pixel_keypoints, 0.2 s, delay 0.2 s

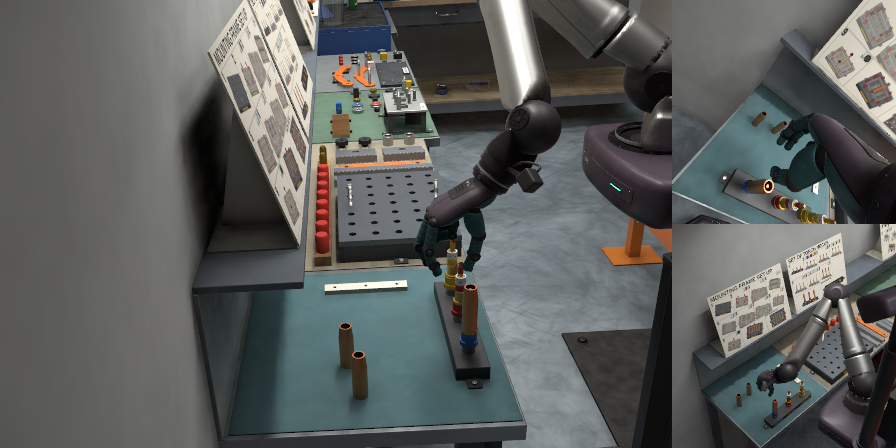R 177 61 1080, 5 90 44, -100 5 1, 33, tips 15 23 124, 24 70 126, 6 70 125, -10 40 63, -22 39 59. Base. Camera 753, -6 -89 -45

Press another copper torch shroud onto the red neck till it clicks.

R559513483580618484542621484t501499500i500500500m500500500r500500502l500500500 B500500500
